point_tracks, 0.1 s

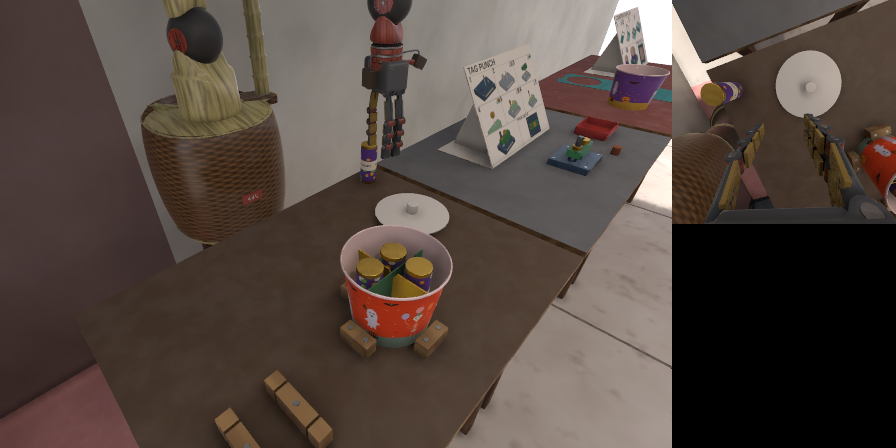R 103 -185 839, 1 81 58, 46 51 -73, 63. Camera 528, -2 -80 -59
0: (383.4, 87.5, 0.769)
1: (370.5, 135.5, 0.869)
2: (390.7, 148.3, 0.809)

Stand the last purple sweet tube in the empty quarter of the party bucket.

0: (378.6, 80.5, 0.817)
1: (365.5, 126.7, 0.916)
2: (386.6, 137.9, 0.859)
